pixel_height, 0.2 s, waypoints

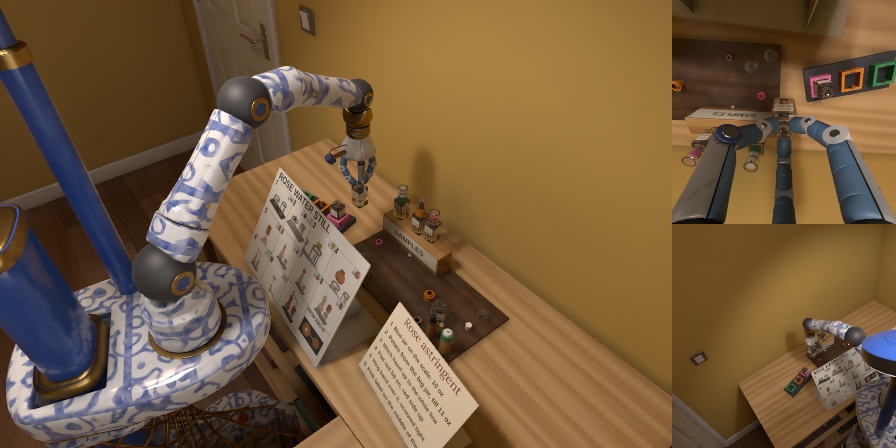R 32 760 994, 1 100 0, -13 0 99, 15, tips 0 -15 146, 12 7 146, -15 9 146. Base. Camera 978, -3 68 74, 100 4 0

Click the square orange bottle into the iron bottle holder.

R342174211500493501486t500515493i481490489m519489489 B500500500
